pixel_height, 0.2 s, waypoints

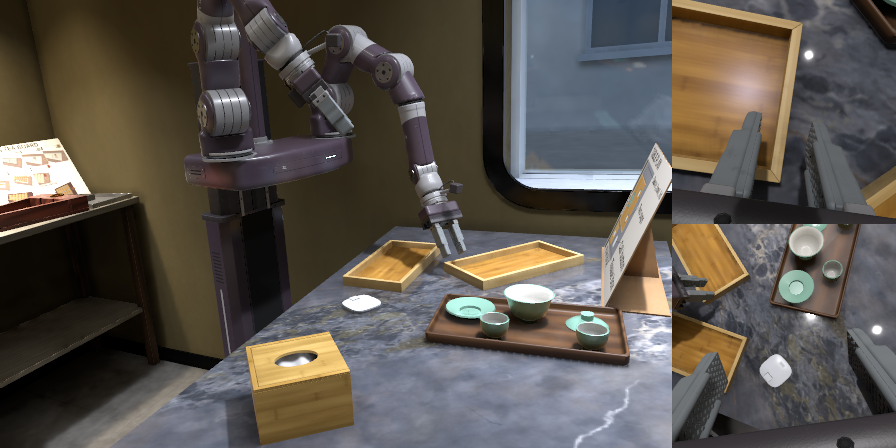R 8 87 1062, 58 81 2, 2 1 -100, 94. L 263 437 1288, 23 82 -53, -92 0 -39, 36. Base. Camera 503, -2 26 97, 100 8 0

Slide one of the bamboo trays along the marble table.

R342124416 L454256050500500500500 B500500500
